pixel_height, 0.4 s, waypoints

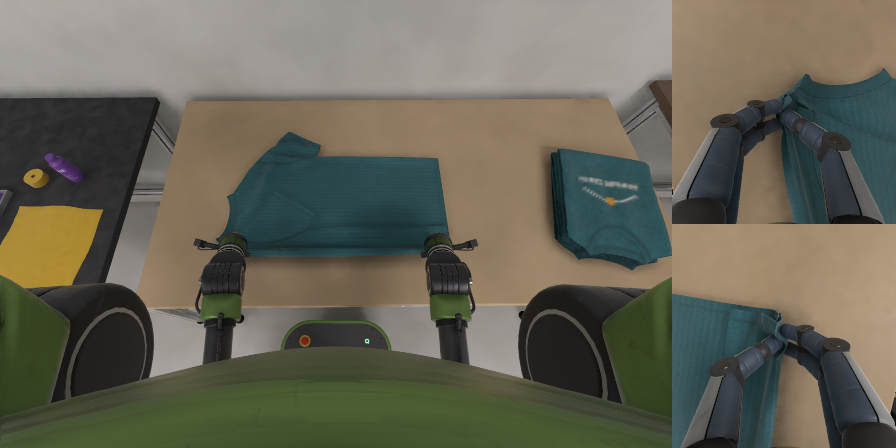R 303 796 269, 41 87 26, 26 17 -95, 0, tips 0 -10 144, 12 4 146, -12 4 147. L -304 796 270, -41 87 27, 27 -17 95, 0, tips 0 5 145, 12 -11 147, -12 -9 146. Base. Head 0 66. Camera 840, 0 91 41, 100 0 0

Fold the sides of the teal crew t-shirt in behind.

R442257032499500498500t500521488i500483491m500482491 L227256032499500501500t500476485i500520490m500515493 B500500500
